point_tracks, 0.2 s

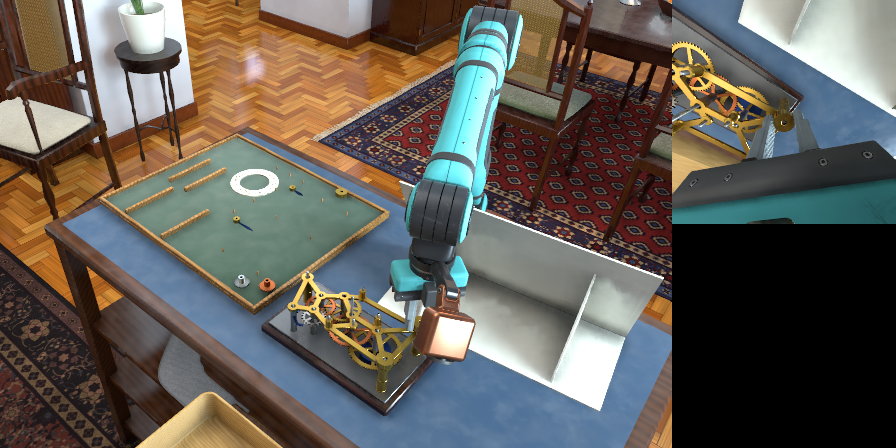R 140 160 980, -3 79 61, 99 -6 13, 27. Base. Camera 820, 3 -79 -61
0: (429.0, 265.9, 0.907)
1: (405.8, 321.4, 0.977)
2: (433.6, 319.1, 0.983)
base: (0.000, 0.000, 0.000)

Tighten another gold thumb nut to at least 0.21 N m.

0: (428.8, 265.7, 0.906)
1: (407.8, 315.8, 0.986)
2: (431.4, 324.5, 0.972)
